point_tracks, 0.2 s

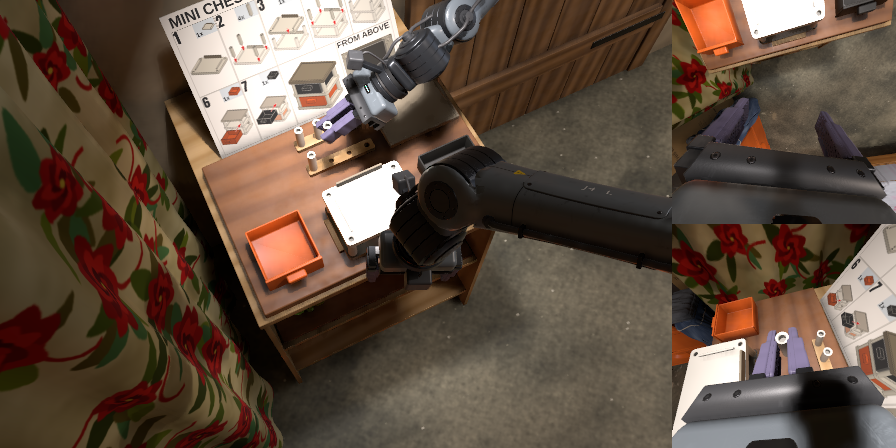R -14 -165 1149, -75 51 42, -36 -84 40, 15. L 104 67 941, 0 30 95, 100 -1 1, 94. Base. Camera 1887, -7 -41 -91
0: (379.7, 87.9, 1.098)
1: (330.4, 137.0, 1.142)
2: (323.4, 121.3, 1.156)
10: (417.6, 247.0, 0.826)
11: (446.9, 268.7, 0.941)
12: (367.8, 269.8, 0.940)
base: (0.000, 0.000, 0.000)

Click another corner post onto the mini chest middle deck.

0: (383.0, 96.3, 1.066)
1: (331.8, 145.2, 1.110)
2: (327.1, 136.1, 1.118)
10: (417.6, 247.4, 0.826)
11: (446.9, 269.1, 0.941)
12: (367.8, 270.3, 0.940)
